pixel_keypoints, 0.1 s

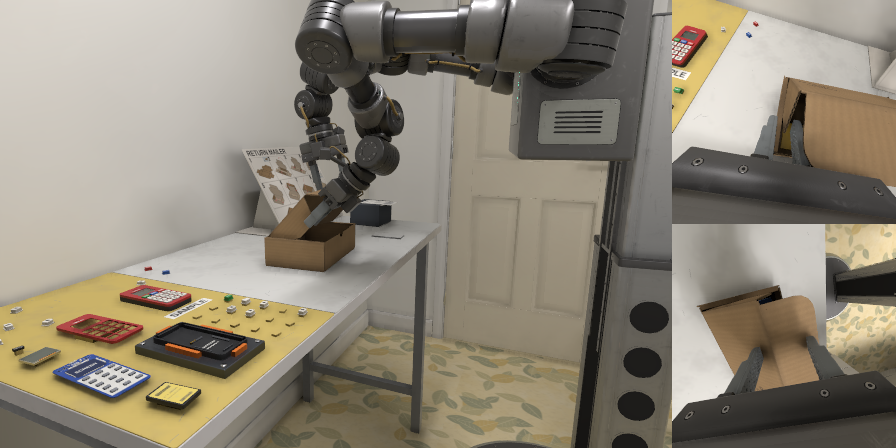R -9 -97 1128, 23 97 11, 91 -17 -38, 61. L -52 -8 1002, -66 64 38, 37 -16 91, 20. Base. Camera 308, 0 -98 -20

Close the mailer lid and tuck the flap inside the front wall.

R486376502483448501509440504 L514429474484483482477490475 B500500500
